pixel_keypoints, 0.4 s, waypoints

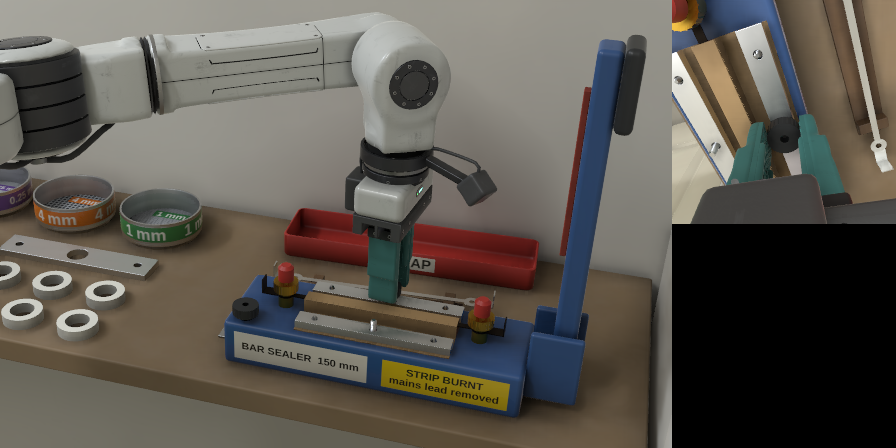R 54 58 1025, -3 88 48, 39 -43 81, 25. Camera 618, 3 -88 -48

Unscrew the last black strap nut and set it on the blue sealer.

R558423500540603494562562505
